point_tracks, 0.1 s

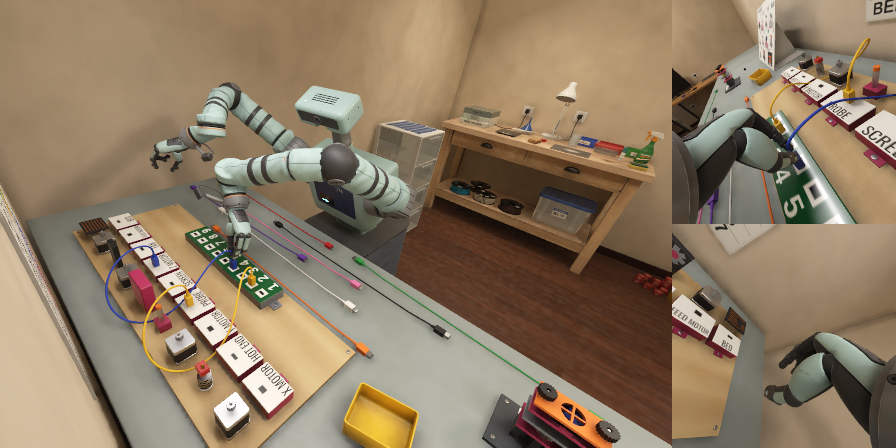R -515 -170 912, -47 62 62, -85 -13 -51, 18, tips 12 18 104, 13 61 105, 5 36 62. L -260 76 767, -32 91 28, -73 -42 53, 0, tips 12 -32 104, 13 -47 106, 6 -36 57. Base. Camera 565, 12 -85 -51
0: (168.9, 134.3, 0.837)
1: (170.8, 167.8, 0.922)
2: (156.5, 165.0, 0.902)
3: (0.012, 0.018, 0.104)
4: (0.013, 0.061, 0.105)
5: (0.005, 0.036, 0.062)
10: (243.2, 209.6, 0.734)
11: (229.8, 251.4, 0.772)
12: (234.2, 255.1, 0.762)
13: (0.012, -0.032, 0.104)
14: (0.013, -0.047, 0.106)
15: (0.006, -0.036, 0.057)
base: (0.000, 0.000, 0.000)

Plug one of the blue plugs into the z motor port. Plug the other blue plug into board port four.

0: (168.9, 134.4, 0.837)
1: (170.7, 168.0, 0.922)
2: (156.5, 165.2, 0.903)
4: (0.013, 0.060, 0.105)
10: (243.2, 209.6, 0.734)
11: (229.1, 250.7, 0.774)
12: (235.0, 255.8, 0.760)
13: (0.013, -0.023, 0.105)
14: (0.013, -0.055, 0.106)
15: (0.006, -0.036, 0.059)
